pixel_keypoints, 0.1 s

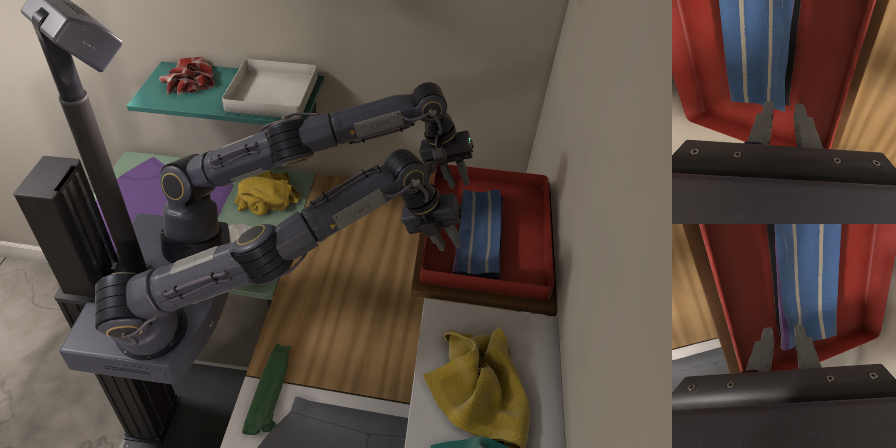R 239 40 1325, 48 63 61, 86 -20 -47, 24. L 287 -101 1467, 39 71 58, -89 15 43, 24. Base. Camera 2154, -2 -71 -70

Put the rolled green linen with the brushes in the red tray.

R588466494599524495622516492 L602368496609432496630425493 B500500500
